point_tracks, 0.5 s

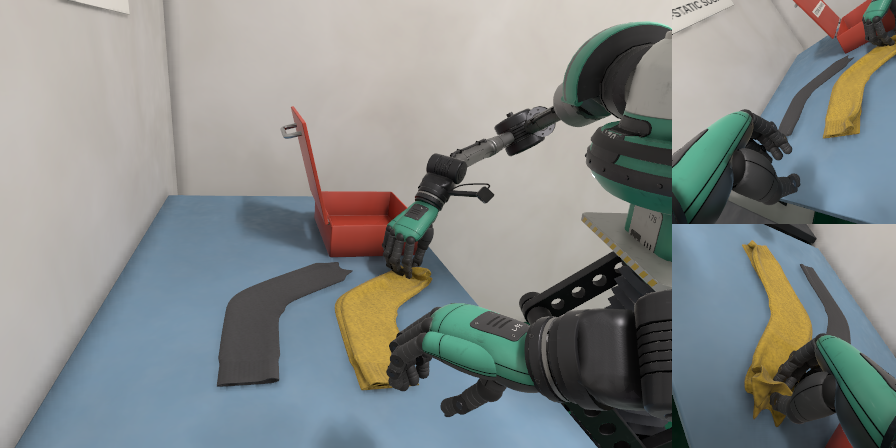R 148 94 873, -7 93 35, -71 20 -68, 9, tips 15 33 125, 21 56 125, 4 57 125, -12 60 121, -27 57 110. L 99 161 429, -29 76 58, 61 61 -50, 26, tips 15 -26 125, 21 -67 125, 4 -67 125, -13 -67 122, -28 -69 109. Base. Camera 418, 6 -93 -37
0: (417.0, 213.6, 0.831)
1: (412.7, 267.6, 0.883)
2: (404.3, 271.5, 0.864)
3: (0.015, 0.033, 0.125)
4: (0.021, 0.056, 0.125)
5: (0.004, 0.057, 0.125)
6: (-0.012, 0.060, 0.121)
7: (-0.027, 0.057, 0.110)
10: (495.8, 305.9, 0.360)
11: (451.9, 404.0, 0.418)
12: (418.4, 367.1, 0.441)
13: (0.015, -0.026, 0.125)
14: (0.021, -0.067, 0.125)
15: (0.004, -0.067, 0.125)
16: (-0.013, -0.067, 0.122)
17: (-0.028, -0.069, 0.109)
base: (0.000, 0.000, 0.000)

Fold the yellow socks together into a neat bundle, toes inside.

0: (415.2, 215.1, 0.829)
1: (410.3, 269.6, 0.879)
2: (404.4, 272.4, 0.865)
3: (0.015, 0.036, 0.124)
4: (0.021, 0.048, 0.125)
5: (0.004, 0.050, 0.125)
6: (-0.012, 0.052, 0.121)
7: (-0.028, 0.049, 0.109)
10: (494.8, 305.5, 0.360)
11: (451.1, 403.7, 0.418)
12: (417.7, 366.9, 0.441)
15: (0.004, -0.068, 0.125)
